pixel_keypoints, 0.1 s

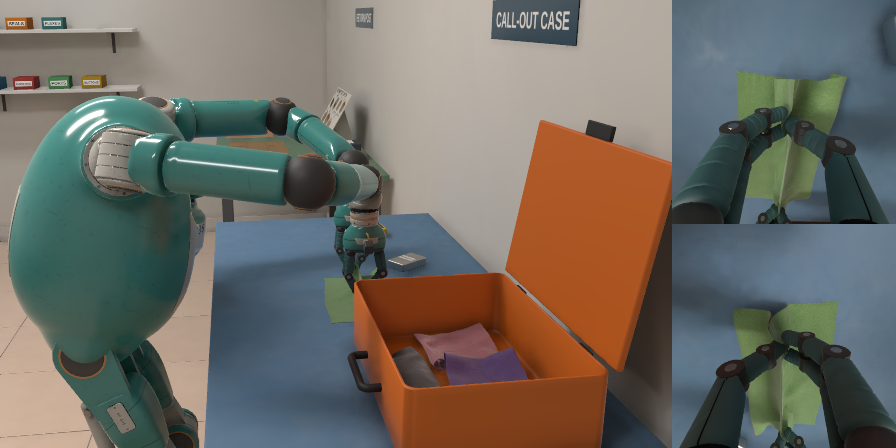R 61 140 1578, 1 96 26, -99 4 -12, 0, tips 0 -6 146, 12 5 147, -12 6 147. L 41 92 1757, 1 96 27, 99 -4 11, 0, tips 0 9 146, 12 -4 146, -12 -3 147. Base. Camera 1419, -1 -96 -27

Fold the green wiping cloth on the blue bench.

R525514498530594498521595498t500524486i500484492m500483491 L513480500518552501507553500t500478488i500517491m500517491 B500500500
